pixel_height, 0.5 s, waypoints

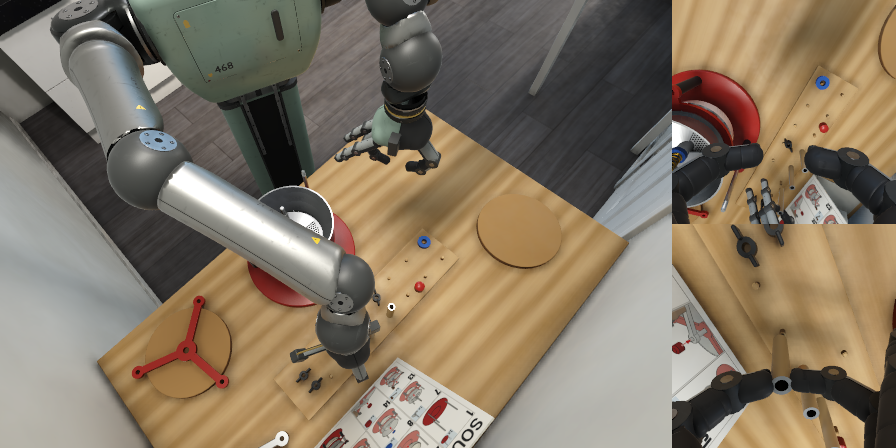R -29 779 105, 0 100 0, -38 0 92, 9, tips 0 -16 129, 23 85 142, 0 11 131, -23 84 142. L 68 591 393, 0 100 -1, 93 0 -36, 28, tips 0 23 129, 23 -102 129, 0 -22 130, -23 -102 129. Base. Camera 873, -6 90 43, 100 7 0

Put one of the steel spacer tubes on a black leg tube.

R335329174501500500491t500505498i500503498m500491496r500494503 L396165282500500500501t500500500i500500500m500499500r500500500 B500500500
